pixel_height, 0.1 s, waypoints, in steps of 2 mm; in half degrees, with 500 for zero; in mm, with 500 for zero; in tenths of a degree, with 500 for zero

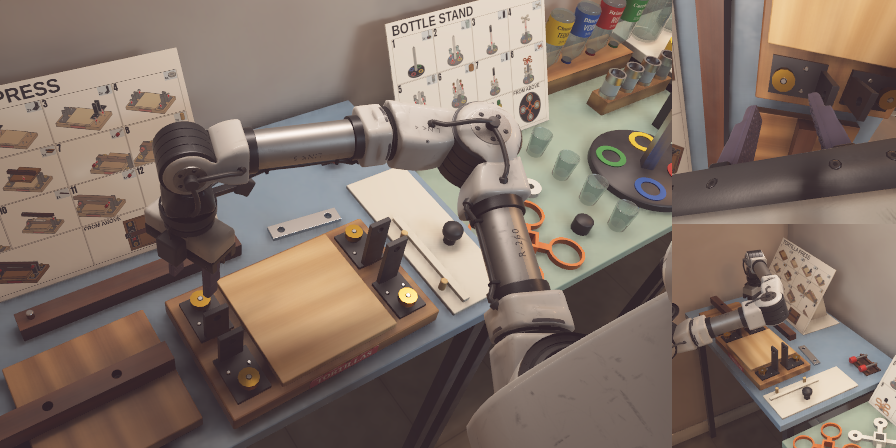R -111 749 551, 0 100 0, 84 0 -54, 50. Base. Camera 1666, 9 74 66, 99 -12 0

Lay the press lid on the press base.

R177277469500444500500 B501500500
